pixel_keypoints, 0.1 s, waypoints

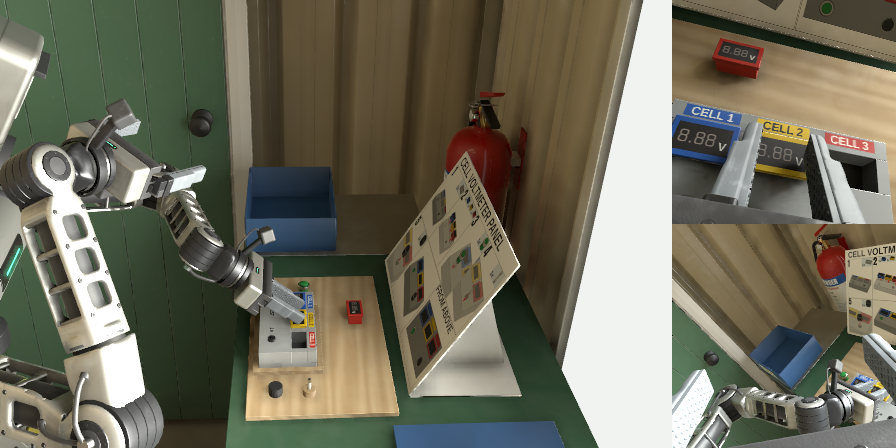R -231 -98 998, 45 -22 86, 79 55 -27, 110. L -71 154 1351, 76 54 37, 6 50 -86, 32. Camera 880, 2 -87 -50

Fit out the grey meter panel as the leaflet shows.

L407585506460649506460623505
